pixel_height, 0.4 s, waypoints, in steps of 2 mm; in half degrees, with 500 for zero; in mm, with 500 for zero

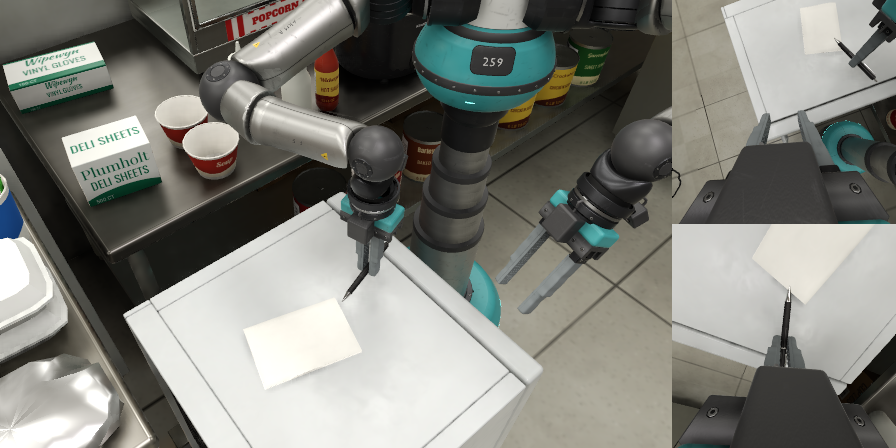R 48 697 537, 0 100 1, -84 -1 55, 9. L 233 611 429, -46 86 -21, -39 1 92, 40. Camera 1616, 0 75 67, 100 0 0

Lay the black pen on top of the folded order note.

R322312459500548501497 L516289502500500500500
